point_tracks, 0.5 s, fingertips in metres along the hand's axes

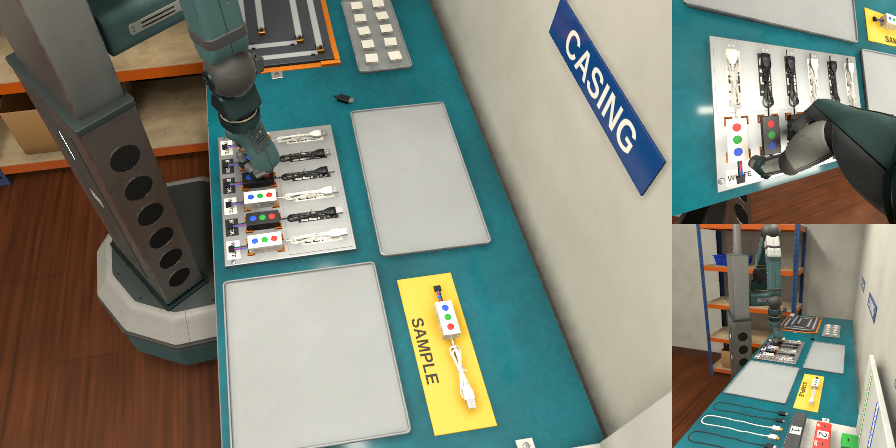R -164 -110 1073, -45 20 87, 66 73 17, 10, tips 36 11 124, 21 42 63, 8 30 95. Base. Camera 846, -1 -57 -82
0: (267.5, 141.2, 0.968)
1: (238.9, 156.6, 1.070)
2: (250.1, 168.8, 1.075)
3 thumb: (0.036, 0.011, 0.124)
4 index: (0.021, 0.042, 0.063)
5 middle: (0.008, 0.030, 0.095)
base: (0.000, 0.000, 0.000)

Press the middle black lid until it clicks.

0: (266.8, 139.6, 0.965)
1: (234.6, 150.1, 1.064)
2: (248.8, 166.0, 1.073)
4 index: (0.021, 0.042, 0.064)
5 middle: (0.006, 0.049, 0.109)
base: (0.000, 0.000, -0.001)
